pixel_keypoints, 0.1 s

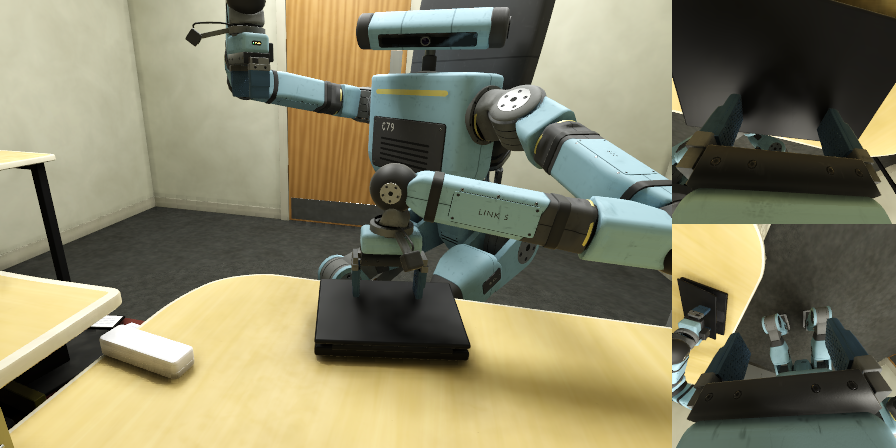R -176 -271 786, -3 94 33, -53 -30 80, 94. L 87 107 657, -2 94 33, -100 -3 1, 94. Camera 387, 3 -94 -33

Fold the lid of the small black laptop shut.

L553502510514597510583601509
